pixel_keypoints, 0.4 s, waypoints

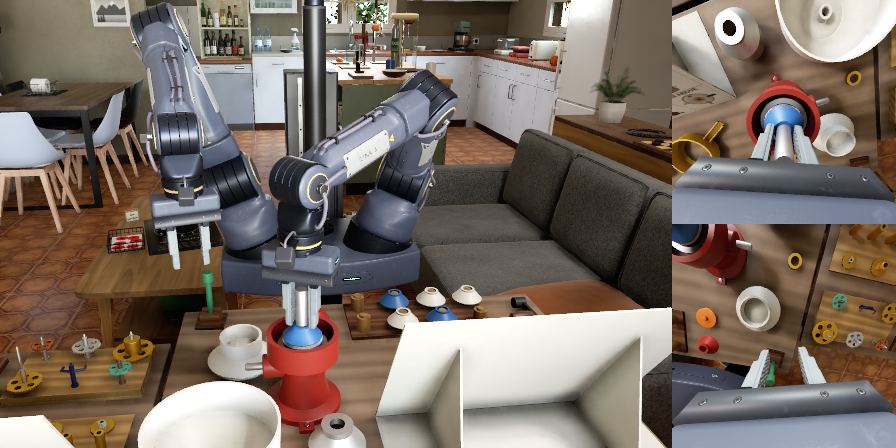R -258 62 981, 0 93 36, -92 14 -36, 40. L -54 148 874, -1 93 37, -96 -11 25, 27. Base. Camera 614, 0 -93 -36

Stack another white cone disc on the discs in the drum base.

R349455499372546499338554499 L464535501447633502484642498 B501500500
